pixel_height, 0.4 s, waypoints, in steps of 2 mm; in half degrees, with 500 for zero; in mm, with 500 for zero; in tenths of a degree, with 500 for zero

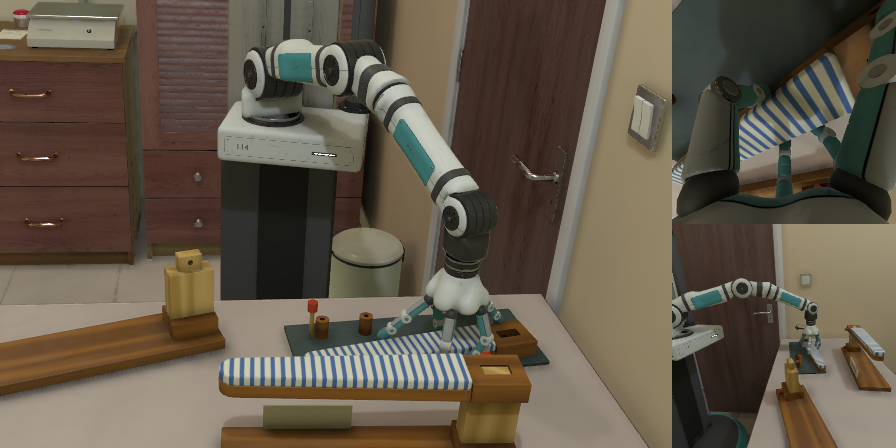R 246 796 1180, 0 100 0, 31 1 -95, 62, tips 0 -39 146, 112 -36 130, 22 33 146, -21 32 146, -111 -37 131. Base. Camera 1629, 3 44 90, 100 -6 0

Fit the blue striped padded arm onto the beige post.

R449341420500500500485t500526488i495502504m487480491r512480490l508503506 B500500500
